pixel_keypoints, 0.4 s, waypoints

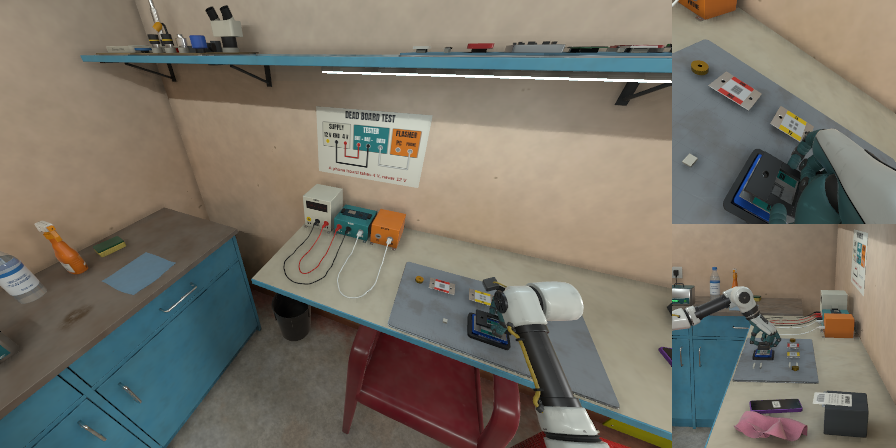R 419 268 686, -17 85 50, 40 -41 82, 25, tips 16 20 107, 16 75 107, 6 45 63, -10 42 56, -22 42 51. Base. Camera 653, 0 -82 -57

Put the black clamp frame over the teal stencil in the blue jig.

R675600501653654510652642492t501511497i501492498m500499501r500500500l500500500 B500500500
